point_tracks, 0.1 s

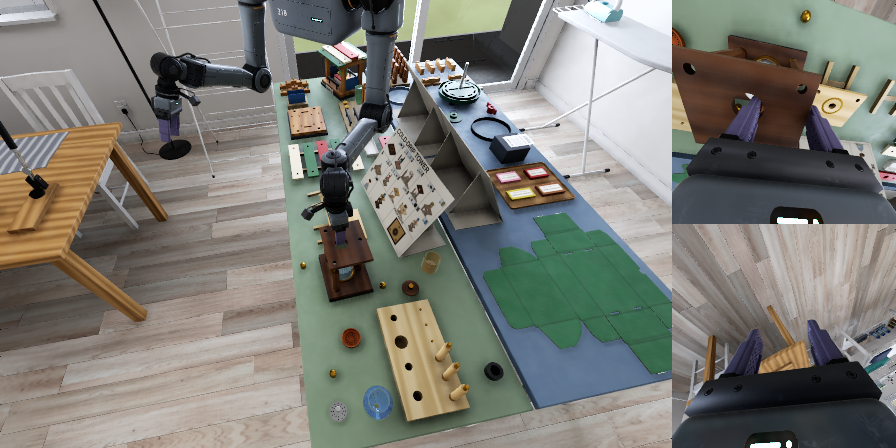R -556 -299 1038, -22 83 51, 4 53 -85, 64. L 5 25 975, 4 62 79, -24 -76 61, 63. Base. Camera 974, -3 -62 -78
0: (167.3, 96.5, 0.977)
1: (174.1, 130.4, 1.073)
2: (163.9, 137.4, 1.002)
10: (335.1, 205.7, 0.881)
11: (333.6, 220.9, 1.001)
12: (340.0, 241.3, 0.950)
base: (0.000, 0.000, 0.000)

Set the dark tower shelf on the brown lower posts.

0: (167.4, 96.6, 0.977)
1: (174.2, 130.4, 1.073)
2: (163.9, 137.4, 1.002)
10: (334.8, 206.5, 0.886)
11: (333.8, 222.9, 1.002)
12: (339.4, 240.8, 0.957)
